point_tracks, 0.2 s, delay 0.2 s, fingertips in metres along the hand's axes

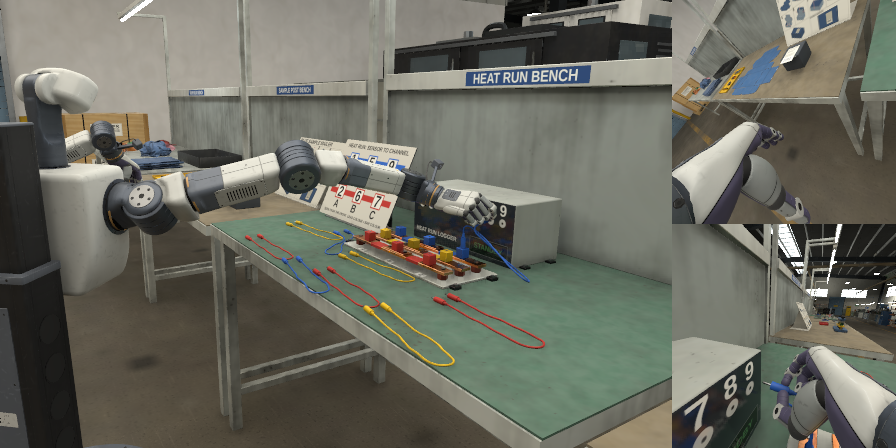R 385 -3 1328, 70 67 23, 48 -21 -85, 0, tips 18 36 107, 19 57 109, 7 45 65, -10 42 58, -22 41 52. L -680 -104 1747, 0 97 23, -16 23 -96, 96, tips 15 12 123, 21 -106 124, 4 -106 125, -13 -107 122, -28 -104 102. Base. Camera 1252, 0 -97 -23
0: (456.5, 189.2, 1.300)
1: (484.5, 222.6, 1.336)
2: (490.2, 221.0, 1.319)
3 thumb: (0.018, 0.036, 0.107)
4 index: (0.019, 0.057, 0.109)
5 middle: (0.007, 0.045, 0.065)
6 ring: (-0.010, 0.042, 0.058)
7 little: (-0.022, 0.041, 0.052)
10: (127.4, 155.6, 1.719)
11: (121.1, 194.9, 1.691)
12: (139.8, 188.8, 1.802)
13 thumb: (0.015, 0.012, 0.123)
14 index: (0.021, -0.106, 0.124)
15 middle: (0.004, -0.106, 0.125)
16 ring: (-0.013, -0.107, 0.122)
17 little: (-0.028, -0.104, 0.102)
base: (0.000, 0.000, 0.000)

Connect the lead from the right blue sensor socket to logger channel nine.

0: (458.4, 195.7, 1.311)
1: (486.6, 228.5, 1.346)
2: (492.2, 226.9, 1.329)
3 thumb: (0.018, 0.039, 0.106)
4 index: (0.019, 0.053, 0.107)
5 middle: (0.007, 0.045, 0.066)
6 ring: (-0.010, 0.042, 0.059)
7 little: (-0.021, 0.040, 0.054)
10: (127.4, 155.6, 1.719)
11: (121.0, 194.9, 1.691)
12: (139.7, 188.8, 1.802)
